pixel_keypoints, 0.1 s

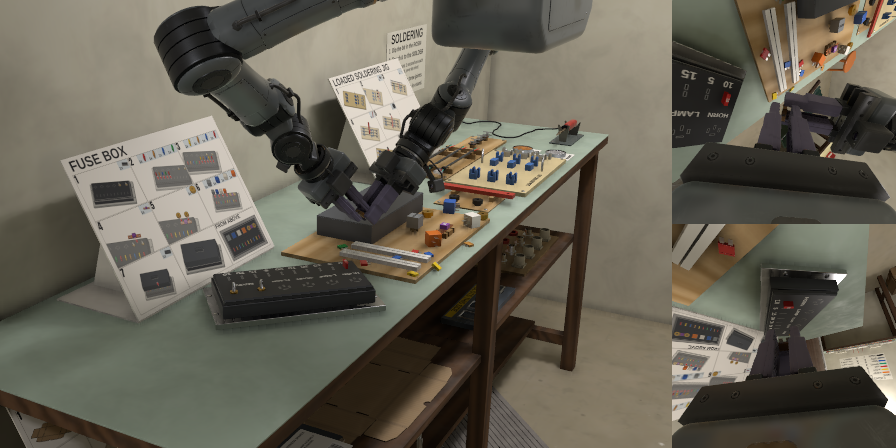R 59 -20 1632, -58 80 -16, 58 27 -77, 18. L 38 -27 1614, 55 56 61, 60 -78 18, 14. Base. Camera 649, 1 -95 -33

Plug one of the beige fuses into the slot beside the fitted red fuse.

R567407500526480499536486501 L483418500523470499516484501 B500500500
